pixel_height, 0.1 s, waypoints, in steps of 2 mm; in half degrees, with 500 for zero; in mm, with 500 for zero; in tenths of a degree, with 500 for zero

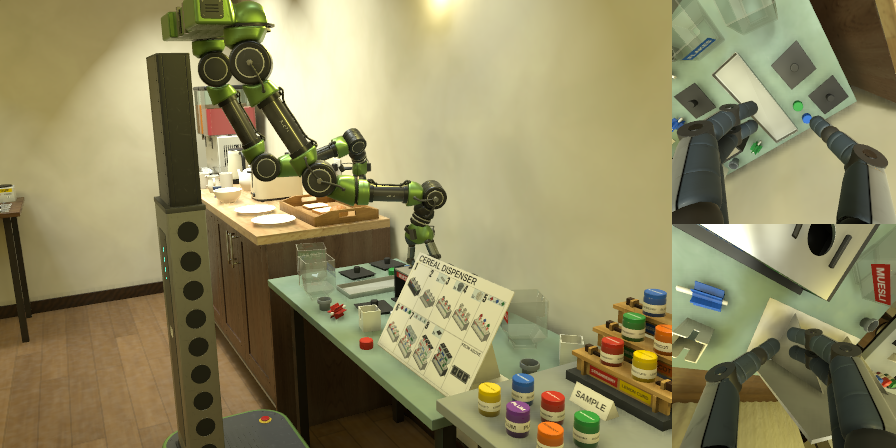R 251 558 1794, 14 95 -27, 82 -27 -51, 8, tips 0 -13 145, 12 12 146, -12 12 147. L 82 424 2364, 0 100 0, 30 0 95, 57, tips 0 38 146, 12 -37 147, -12 -37 147. Base. Camera 1494, -1 22 98, 100 4 0

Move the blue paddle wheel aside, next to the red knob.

R420274461502483502501t500500500i500500500m500500500 L360196535499500500501t500500500i500500500m500500500 B499500500
